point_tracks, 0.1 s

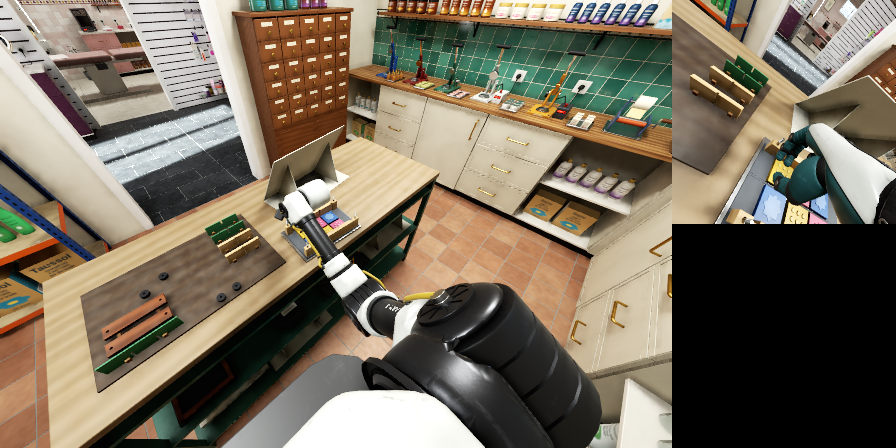R -139 6 796, -1 69 72, -65 -55 52, 15, tips 16 34 122, 23 65 124, 6 64 124, -10 40 65, -21 39 58. Base. Head -40 46. Camera 693, 0 -69 -72
0: (291.2, 198.6, 0.709)
1: (298.6, 227.5, 0.787)
2: (293.0, 221.9, 0.805)
3: (0.016, 0.034, 0.122)
4: (0.023, 0.065, 0.124)
5: (0.006, 0.064, 0.124)
6: (-0.010, 0.040, 0.065)
7: (-0.021, 0.039, 0.058)
base: (0.000, 0.000, 0.000)
head: (-0.698, 0.799)

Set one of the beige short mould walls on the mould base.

0: (269.3, 200.6, 0.702)
1: (278.5, 229.1, 0.781)
2: (274.1, 224.5, 0.796)
3: (0.016, 0.041, 0.121)
4: (0.023, 0.062, 0.124)
5: (0.006, 0.061, 0.123)
6: (-0.010, 0.040, 0.063)
7: (-0.021, 0.039, 0.057)
